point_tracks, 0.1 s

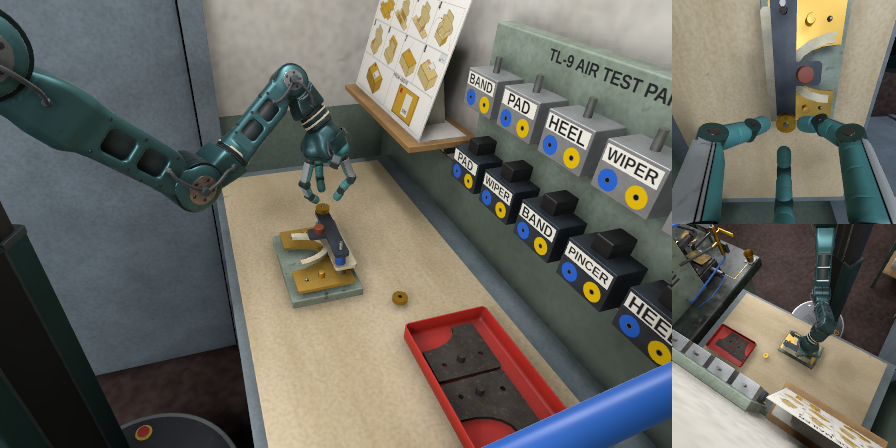R -25 -68 959, -1 82 58, -97 -16 21, 39, tips 0 -27 151, 23 13 151, -25 15 153. Base. Camera 655, 1 -82 -57
0: (323.3, 141.0, 0.890)
1: (336.6, 193.8, 0.953)
2: (310.8, 189.9, 0.965)
3: (0.000, -0.027, 0.151)
4: (0.023, 0.013, 0.151)
5: (-0.025, 0.015, 0.153)
base: (0.000, 0.000, 0.000)

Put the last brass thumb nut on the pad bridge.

0: (334.9, 142.7, 0.863)
1: (349.6, 197.1, 0.925)
2: (319.3, 192.7, 0.939)
3: (0.000, -0.032, 0.152)
4: (0.027, 0.016, 0.152)
5: (-0.027, 0.016, 0.153)
